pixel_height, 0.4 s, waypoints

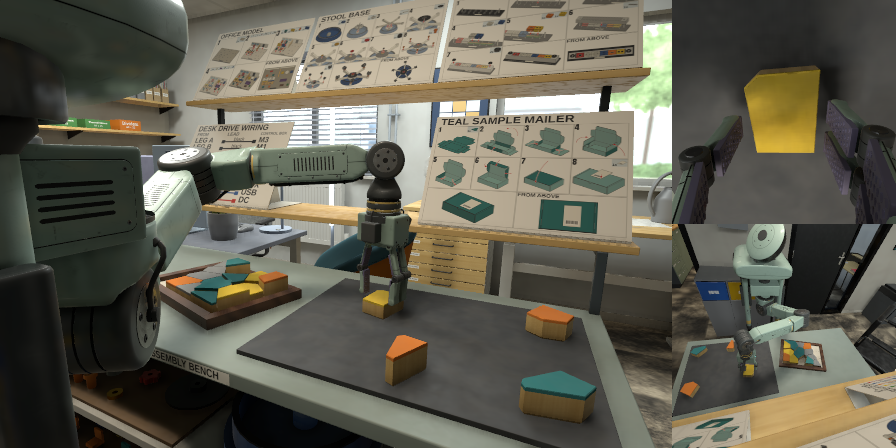R 89 254 700, 0 100 0, 74 0 -67, 65. Base. Camera 310, 0 18 98, 100 -1 0

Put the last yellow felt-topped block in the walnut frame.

R379293046500500500460 B500500500
